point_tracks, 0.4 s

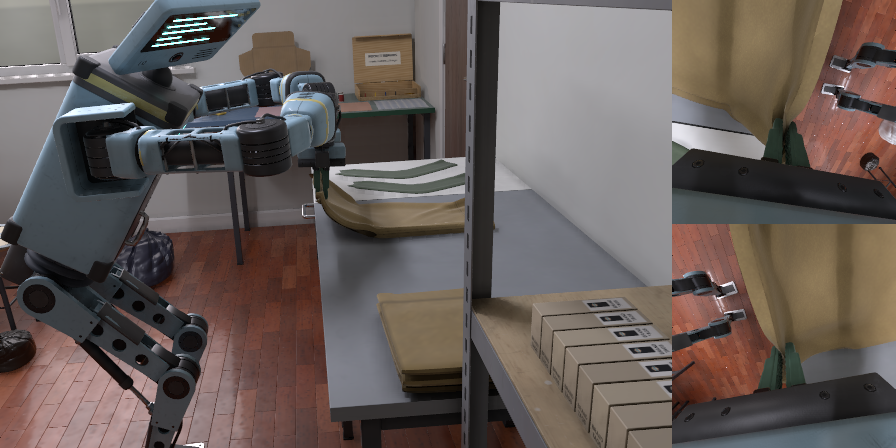R -35 -72 1588, 0 94 34, 100 -3 7, 7. L -45 -131 1755, -1 95 32, -100 1 -6, 6. Base. Camera 570, -5 -94 -34
0: (320.1, 144.2, 1.547)
1: (315.1, 193.2, 1.587)
2: (326.1, 192.9, 1.589)
10: (317.8, 129.2, 1.717)
11: (313.1, 173.9, 1.754)
12: (322.9, 173.8, 1.756)
base: (0.000, 0.000, 0.000)

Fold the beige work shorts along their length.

0: (308.5, 139.6, 1.540)
1: (299.5, 188.4, 1.578)
2: (310.3, 189.0, 1.581)
10: (307.4, 124.7, 1.711)
11: (299.2, 169.1, 1.748)
12: (308.7, 169.7, 1.750)
